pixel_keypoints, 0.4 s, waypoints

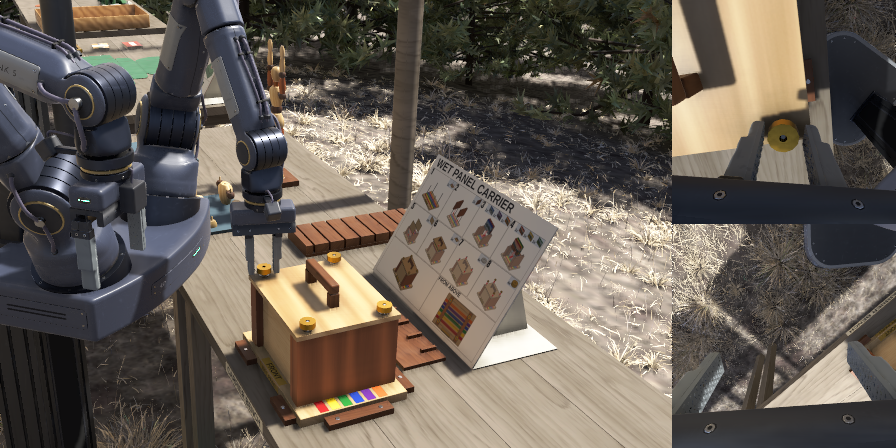R -292 47 1073, -2 91 41, 27 -39 88, 110. L -131 76 1469, -2 91 41, -98 6 -18, 34. Base. Camera 1629, 2 -91 -41

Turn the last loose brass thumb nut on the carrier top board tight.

R272425500 L427470500422562502433561498 B500500500
